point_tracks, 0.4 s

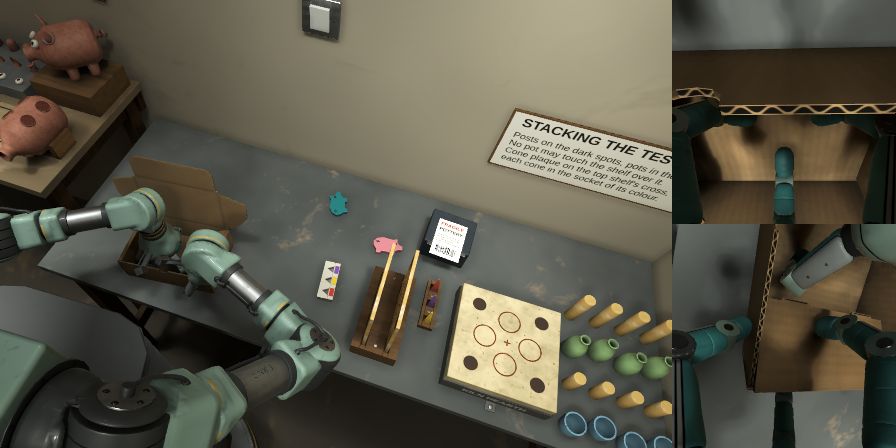R -321 117 1072, -29 25 92, 48 -79 37, 60, tips 0 -39 145, 33 20 146, -32 18 145. L -427 96 1140, -4 54 84, -95 23 -20, 47, tips 0 31 133, 27 -17 133, -27 -15 133. Base. Camera 1034, 6 -54 -84
0: (204.3, 262.6, 0.961)
1: (193.9, 284.6, 1.057)
2: (213.2, 257.4, 1.086)
3: (0.000, -0.039, 0.145)
4: (0.033, 0.020, 0.146)
5: (-0.032, 0.018, 0.145)
10: (156.6, 236.1, 1.039)
11: (157.1, 263.1, 1.133)
12: (183.5, 256.9, 1.146)
13: (0.000, 0.031, 0.133)
14: (0.027, -0.017, 0.133)
15: (-0.027, -0.015, 0.133)
base: (0.000, 0.000, 0.000)

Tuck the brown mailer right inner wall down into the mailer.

0: (203.9, 262.1, 0.968)
1: (196.5, 286.0, 1.064)
2: (213.0, 259.8, 1.093)
3: (0.000, -0.036, 0.145)
4: (0.031, 0.019, 0.146)
5: (-0.030, 0.016, 0.144)
10: (156.7, 240.6, 1.051)
11: (156.0, 267.2, 1.144)
12: (183.1, 260.9, 1.159)
13: (0.000, 0.031, 0.135)
14: (0.029, -0.014, 0.137)
15: (-0.029, -0.017, 0.136)
